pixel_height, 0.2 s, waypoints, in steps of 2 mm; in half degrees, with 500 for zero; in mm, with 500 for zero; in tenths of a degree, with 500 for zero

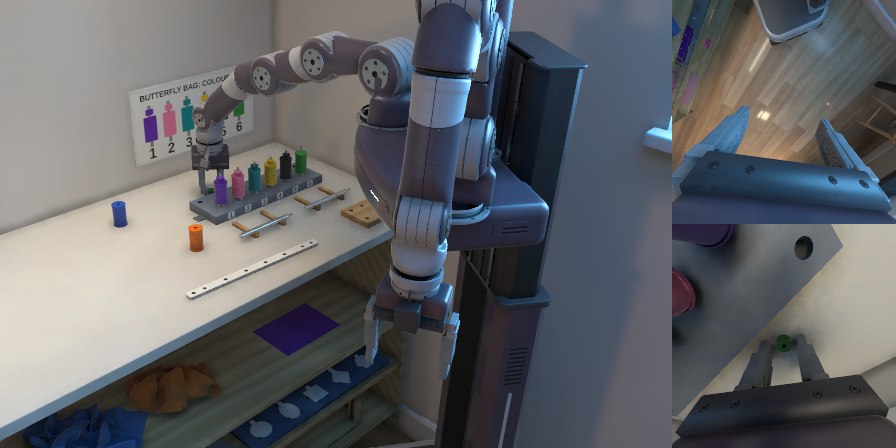R -302 887 1792, -3 99 17, -98 0 -18, 36. L 124 665 824, 0 100 1, 95 0 -31, 94. Base. Camera 1704, 2 48 88, 100 -4 0

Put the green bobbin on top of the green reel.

R211186408501500500478 L407357519500500501500 B500500501
